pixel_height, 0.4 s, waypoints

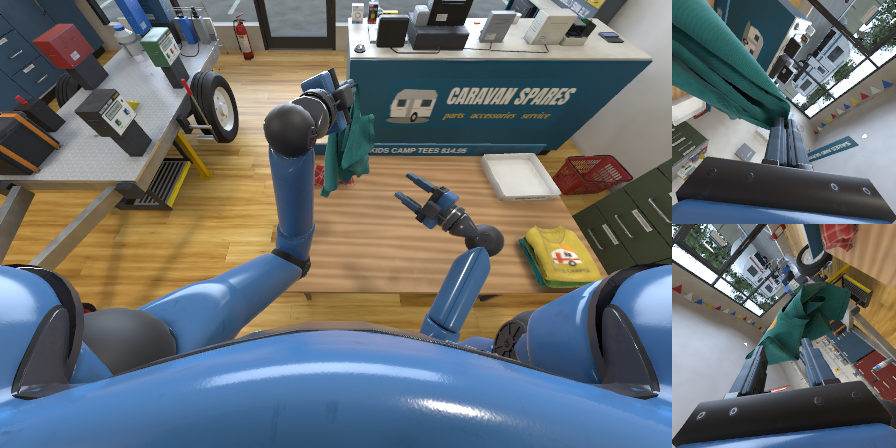R 188 471 388, -67 4 74, -35 86 -37, 49. L 24 268 484, 41 21 89, -38 -85 38, 4. Base. Head 0 60. Camera 870, 0 87 50, 100 0 0

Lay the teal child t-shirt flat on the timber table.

R396182409483510523505 L347085602500492500499 B500500500 E501500
